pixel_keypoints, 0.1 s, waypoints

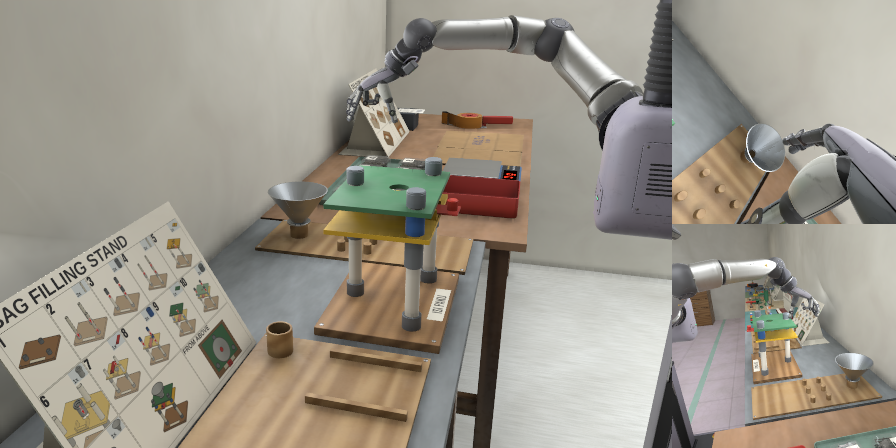R 81 -237 1386, 1 92 38, -96 -10 27, 81, tips 13 -11 103, 20 90 104, 5 90 105, -8 34 55. Base. Camera 617, -1 -93 -37

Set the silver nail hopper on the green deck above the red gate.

R534261509555344508511341508t500499500i500501499m500500500r500500500 B521470499
